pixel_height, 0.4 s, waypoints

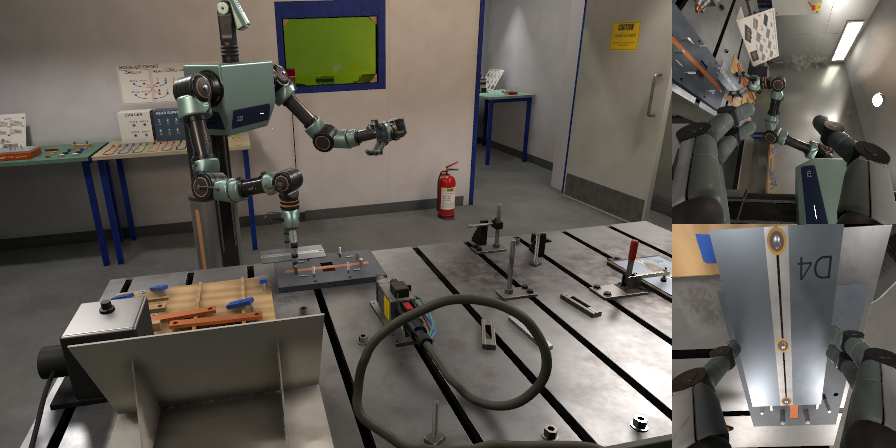R -160 616 1451, -1 100 0, -19 0 98, 94, tips 0 -57 146, 12 54 147, -12 54 147. L 113 337 1821, -52 4 -85, -8 -100 0, 64, tips 0 41 146, 12 -40 147, -12 -40 147. Base. Camera 707, -1 34 94, 100 4 0

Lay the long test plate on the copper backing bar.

R323248084500500500485t500524499i500481500m500479500 L369139370500500500499t500499500i500500500m500500500 B500500500
